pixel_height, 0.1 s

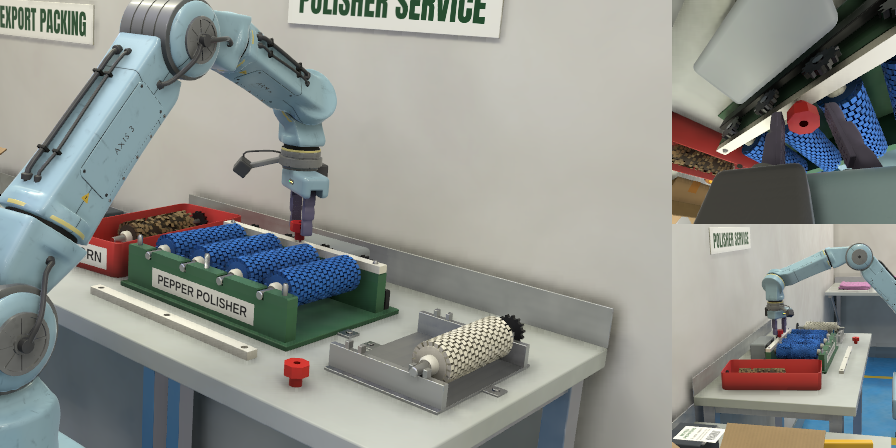R -42 303 1339, 0 100 1, 39 1 -92, 41. Camera 404, 2 22 98, 100 -7 0

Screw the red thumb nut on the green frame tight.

R291220101500447499501
